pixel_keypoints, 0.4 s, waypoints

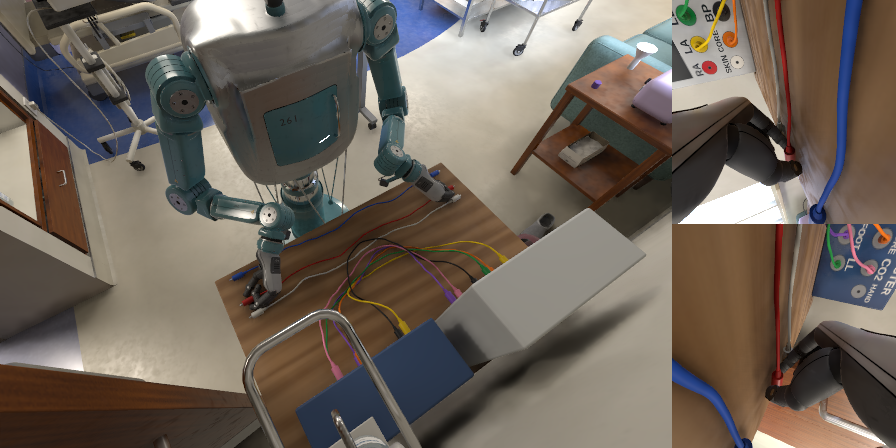R -216 191 790, -68 67 30, 52 73 -45, 11, tips 14 28 124, 15 66 126, 7 43 74. L 333 -105 944, 72 -8 69, -51 -73 45, 10, tips 14 -29 125, 15 -64 125, 6 -44 74. Base. Camera 1582, -3 -50 -86

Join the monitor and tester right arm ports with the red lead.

R444567500413606497416615503t501508500i501490500m500500500 L587448501606444498610451503t501492500i501508501m500500499 B500500500
